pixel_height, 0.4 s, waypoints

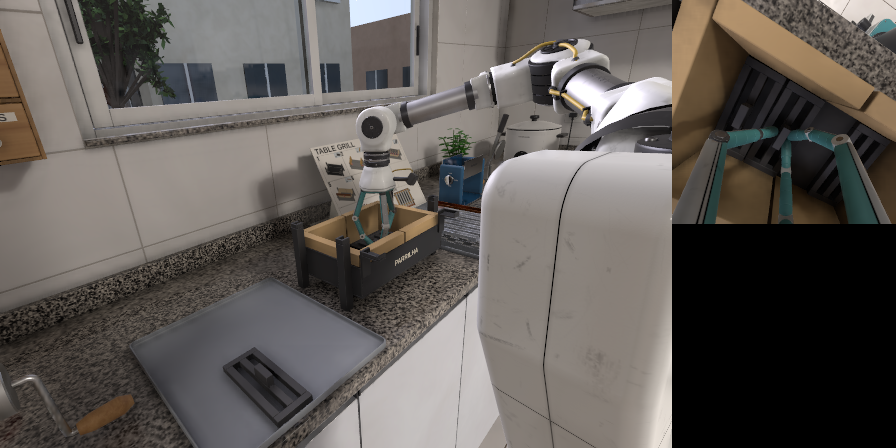R 81 365 798, -1 100 1, -71 0 -70, 12, tips 0 -17 199, 7 8 198, -7 8 198. Base. Camera 421, -2 35 94, 100 7 0

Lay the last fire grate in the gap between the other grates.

R377243060500500500508t500500500i507501501m494501501 B500500500
